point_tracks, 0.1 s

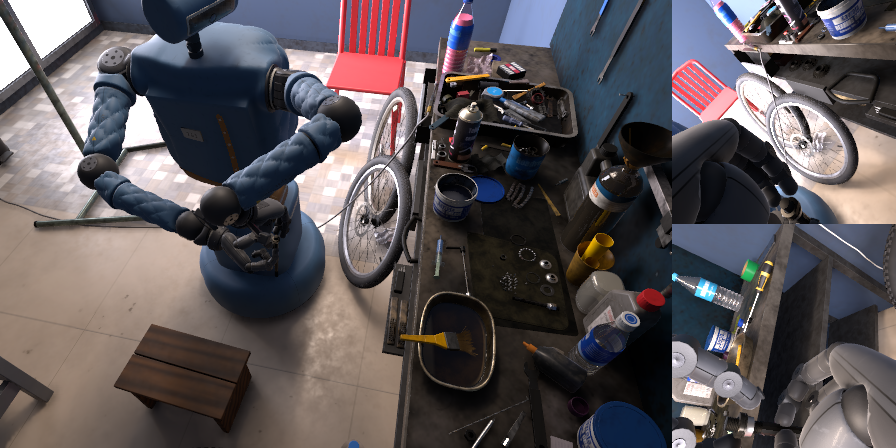R -135 59 987, 97 -20 12, 23 95 -23, 0, tips 17 36 108, 24 52 109, 6 45 63, -14 43 56. L -140 31 951, 0 65 76, -51 66 -56, 24, tips 16 -27 123, 25 -67 125, 6 -67 124, -13 -40 67. Camera 876, 0 -65 -76
0: (227.2, 258.9, 0.972)
1: (277.2, 244.0, 0.989)
2: (278.9, 252.2, 0.984)
3: (0.017, 0.036, 0.108)
4: (0.024, 0.052, 0.109)
5: (0.006, 0.045, 0.063)
6: (-0.014, 0.043, 0.056)
10: (267.1, 200.4, 0.859)
11: (267.8, 243.1, 0.939)
12: (279.1, 230.2, 0.963)
13: (0.016, -0.027, 0.123)
14: (0.025, -0.067, 0.125)
15: (0.006, -0.067, 0.124)
16: (-0.013, -0.040, 0.067)

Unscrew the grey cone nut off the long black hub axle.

0: (227.1, 259.0, 0.972)
1: (277.2, 244.1, 0.989)
2: (278.8, 252.2, 0.984)
3: (0.022, 0.051, 0.102)
4: (0.023, 0.033, 0.090)
6: (-0.013, 0.043, 0.056)
10: (267.2, 200.3, 0.859)
11: (269.4, 241.7, 0.941)
12: (278.5, 231.2, 0.961)
13: (0.016, -0.031, 0.123)
14: (0.025, -0.062, 0.125)
15: (0.006, -0.062, 0.124)
16: (-0.013, -0.040, 0.066)
